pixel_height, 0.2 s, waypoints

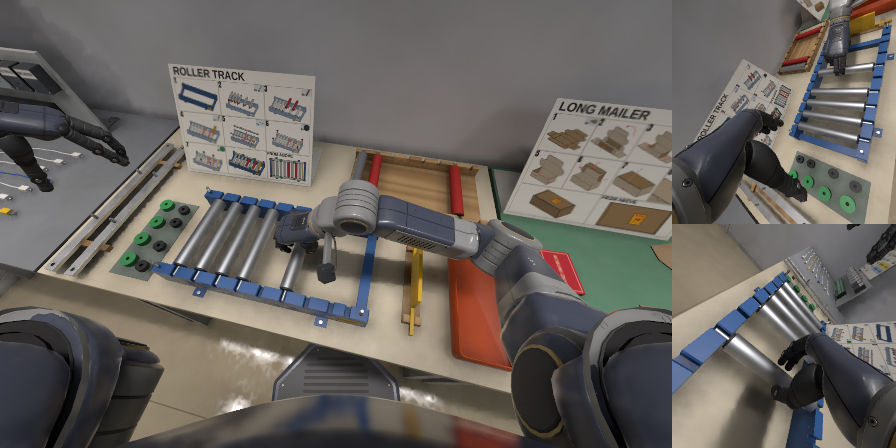R -87 491 259, -2 99 14, -98 -5 18, 31, tips 14 24 124, 22 71 125, 5 70 125, -10 43 56, -22 42 51. L -447 296 310, 0 100 0, -82 0 -58, 96, tips 15 12 123, 21 -106 124, 4 -106 125, -13 -107 122, -28 -104 102. Base. Head 0 56. Camera 559, 0 83 56, 100 0 0

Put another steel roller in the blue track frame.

R301238098500501500504t500496500i501500500m500502500r500498502l500499502 L084170264500498500500 B500500500 E500500
